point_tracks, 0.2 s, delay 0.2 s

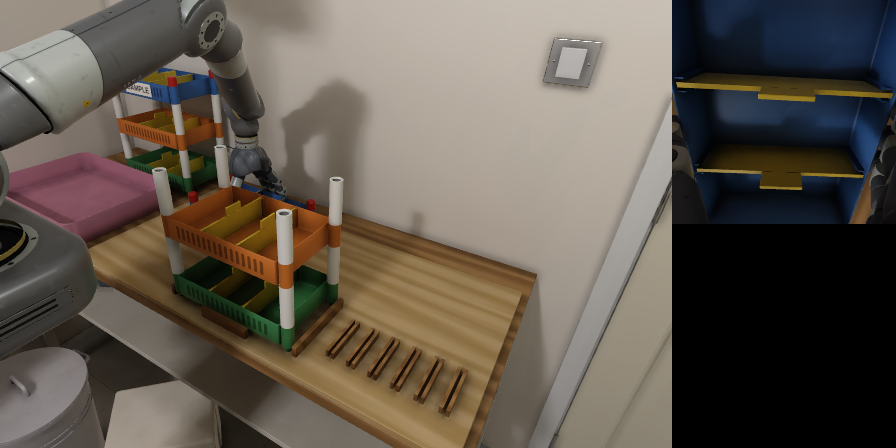R -232 -50 1177, -3 87 50, 54 -41 73, 152, tips 0 -104 169, 30 101 173, 0 101 172, -30 101 173. Camera 1422, 3 -87 -50
0: (247.7, 164.3, 1.117)
1: (228.3, 217.3, 1.114)
2: (271.4, 193.8, 1.240)
3: (0.000, -0.104, 0.169)
4: (0.030, 0.101, 0.173)
5: (0.000, 0.101, 0.172)
6: (-0.030, 0.101, 0.173)

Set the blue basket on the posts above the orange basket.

0: (247.8, 165.1, 1.118)
1: (228.3, 217.9, 1.114)
2: (271.3, 194.6, 1.241)
3: (0.000, -0.084, 0.178)
4: (0.030, 0.093, 0.175)
5: (0.000, 0.090, 0.177)
6: (-0.030, 0.089, 0.176)
